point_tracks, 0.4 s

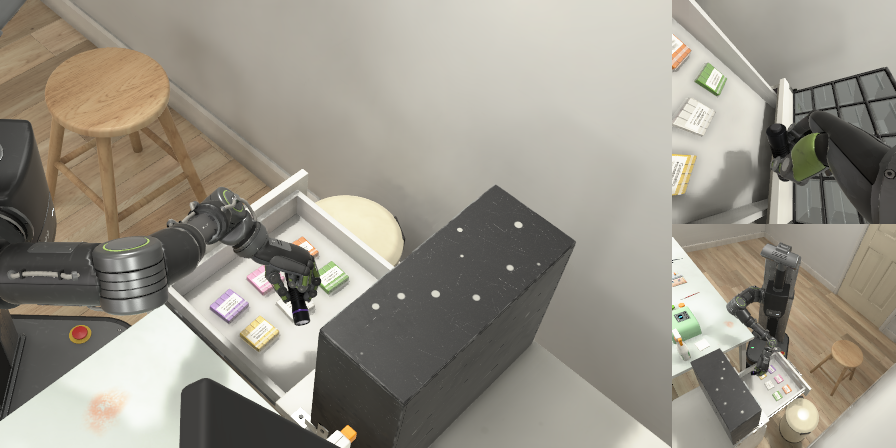R -69 120 1604, 11 89 43, 97 -18 14, 19, tips 16 33 113, 25 68 113, 7 68 114, -12 46 56, -26 45 51. Camera 1497, 7 -62 -78
0: (286.3, 230.8, 1.552)
1: (284.1, 294.2, 1.601)
2: (306.2, 289.9, 1.606)
3: (0.016, 0.033, 0.113)
4: (0.025, 0.068, 0.113)
5: (0.007, 0.068, 0.114)
6: (-0.012, 0.046, 0.056)
7: (-0.026, 0.045, 0.051)

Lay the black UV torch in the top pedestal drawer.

0: (298.3, 269.3, 1.639)
1: (300.6, 333.0, 1.669)
2: (313.7, 330.1, 1.674)
3: (0.020, 0.059, 0.101)
4: (0.024, 0.060, 0.112)
5: (0.006, 0.053, 0.109)
7: (-0.025, 0.045, 0.051)
